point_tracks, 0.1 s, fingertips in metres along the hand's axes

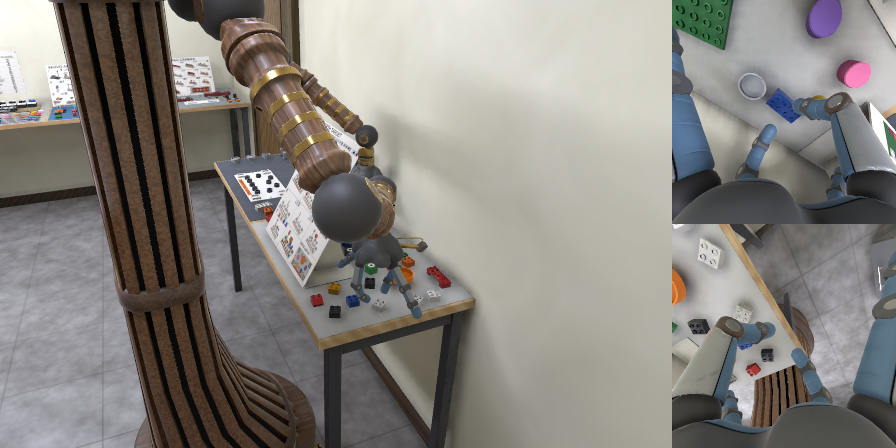R 104 178 1298, 0 89 45, -79 28 -55, 41, tips 0 -31 179, 146 0 157, 0 30 179, -145 0 159. L 111 -58 1888, 0 90 44, -95 14 -27, 41, tips 0 30 179, 146 0 157, 0 -30 179, -146 0 158. Base. Camera 864, 0 -89 -45
0: (376.4, 251.4, 1.243)
1: (383.3, 287.0, 1.315)
2: (365.9, 295.3, 1.281)
3 thumb: (0.000, -0.031, 0.179)
4 index: (0.146, 0.000, 0.157)
5 middle: (0.000, 0.030, 0.179)
6 ring: (-0.145, 0.000, 0.159)
10: (364.8, 178.2, 1.835)
11: (356.6, 208.9, 1.880)
12: (371.6, 206.8, 1.896)
13 thumb: (0.000, 0.030, 0.179)
14 index: (0.146, 0.000, 0.157)
15 middle: (0.000, -0.030, 0.179)
16 ring: (-0.146, 0.000, 0.158)
base: (0.000, 0.000, 0.000)

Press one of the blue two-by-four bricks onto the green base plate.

0: (376.4, 251.4, 1.243)
1: (383.3, 287.1, 1.315)
2: (365.9, 295.4, 1.281)
5 middle: (0.000, 0.031, 0.179)
6 ring: (-0.146, 0.000, 0.158)
10: (365.1, 178.2, 1.838)
11: (356.8, 208.6, 1.884)
12: (371.7, 206.4, 1.901)
